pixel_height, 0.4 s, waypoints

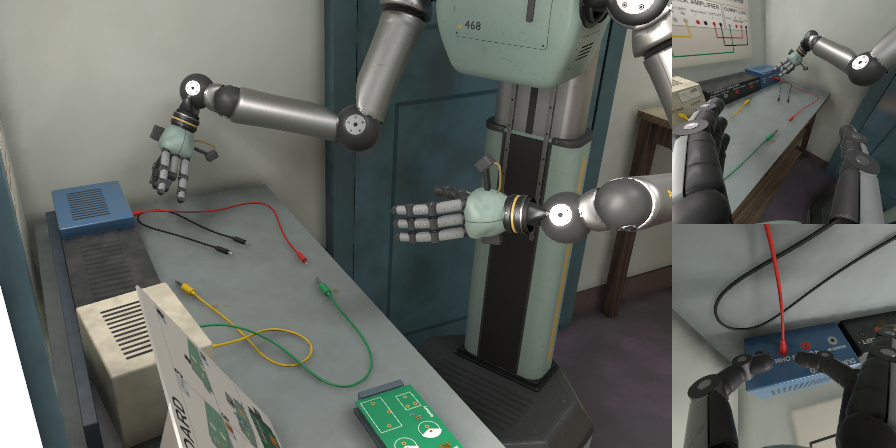R -390 605 1352, -38 84 -39, 47 -18 -86, 22, tips 0 -20 129, 23 101 131, 0 19 131, -23 103 129. L 146 484 1015, -84 17 52, 53 0 85, 126, tips 0 76 145, 23 -74 147, 0 -74 147, -23 -74 147. Base. Camera 691, 0 45 89, 100 0 0

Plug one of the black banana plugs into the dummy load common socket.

R171184108536469523499t500500500i500502498m500500500r500500500 L423206208500500500500 B500500500
